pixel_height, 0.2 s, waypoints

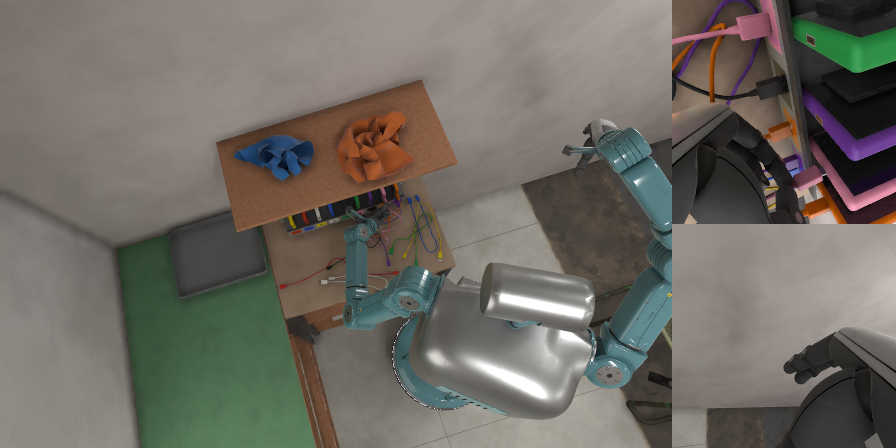R 511 999 516, 0 100 0, 39 0 92, 96, tips 15 -12 123, 21 106 124, 4 106 125. L 62 1559 617, 69 1 73, 1 -100 1, 0, tips 17 -37 106, 19 -52 108, 7 -44 73. Base. Camera 1653, -9 94 33, 100 9 0

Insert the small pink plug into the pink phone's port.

R583150654 L388201096500500500500t502495498i501505497m500500498 B500500500
